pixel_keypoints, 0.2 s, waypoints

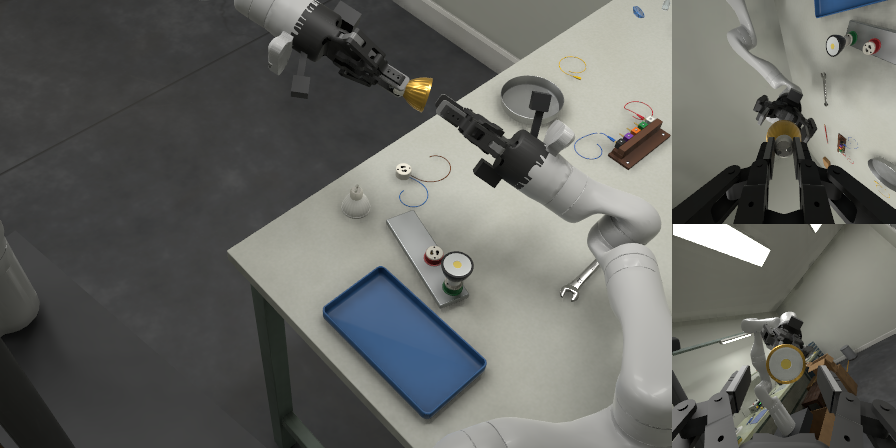R 159 -163 1119, -83 -56 -6, 11 -26 96, 72. L 76 -205 1119, 84 54 -2, -8 16 98, 20. Camera 1073, 0 -61 -79

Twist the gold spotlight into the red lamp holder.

R675396500608331500607319500 L482215500551287492553279509
